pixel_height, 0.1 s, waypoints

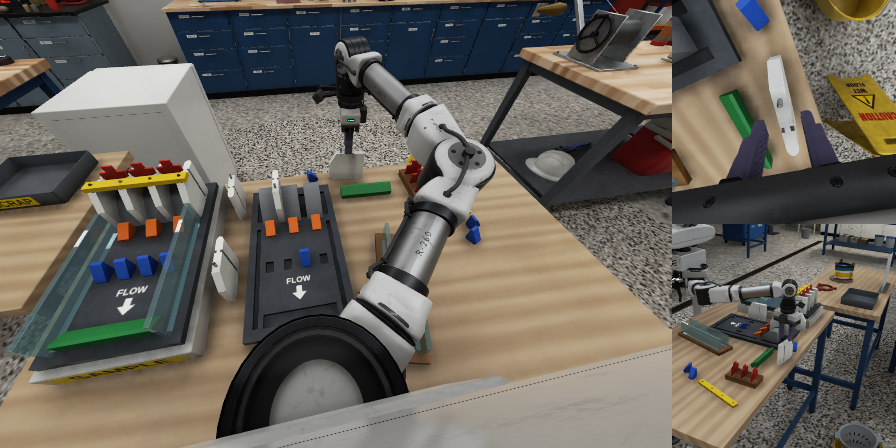R 36 382 607, 0 100 0, -2 0 100, 36. Base. Head -10 52. Camera 508, 0 78 62, 100 0 0

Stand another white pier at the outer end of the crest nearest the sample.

R347152100500501501500 B500500500 E503500
